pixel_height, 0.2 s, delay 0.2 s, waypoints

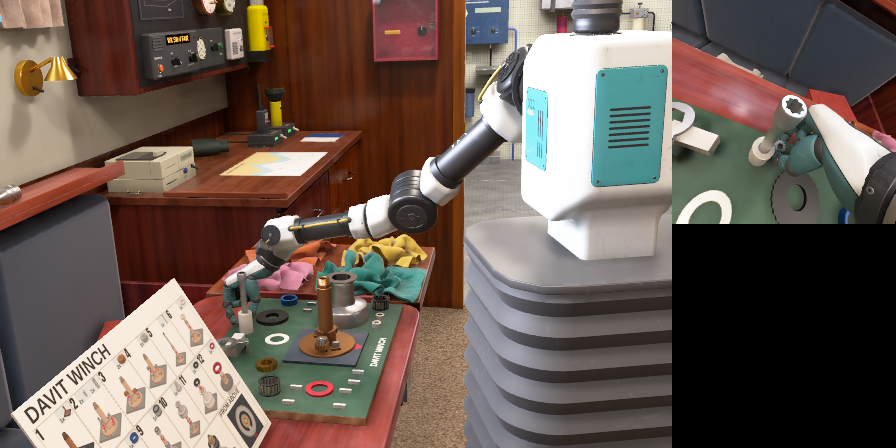R -240 646 1464, -7 97 -23, -95 1 31, 9, tips 15 30 124, 15 64 125, 6 44 67, -10 41 60, -22 41 54. Base. Camera 677, -1 28 96, 100 4 0

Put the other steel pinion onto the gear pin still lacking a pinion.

R260308057500513500491t500503500i500495499m500500501r500501500l501499500 B500501500
